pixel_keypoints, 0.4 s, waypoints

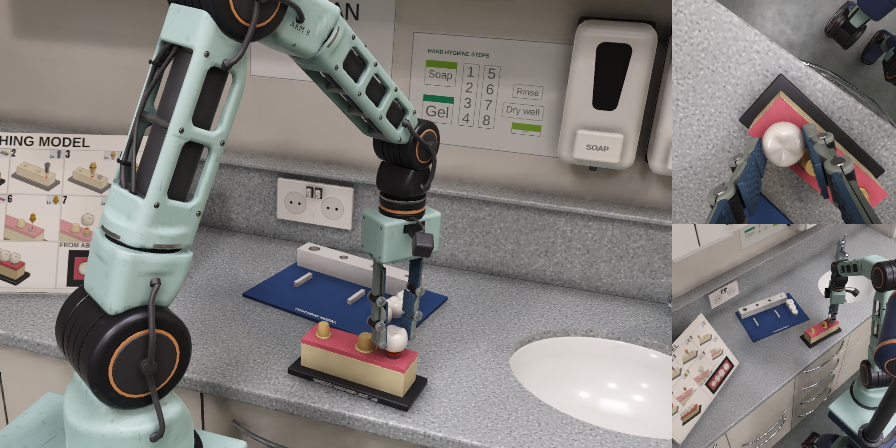R 85 151 1064, -3 93 37, -86 17 -48, 38. Base. Camera 639, 4 -93 -37

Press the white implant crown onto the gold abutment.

R562548502570653500542665504 B500500500
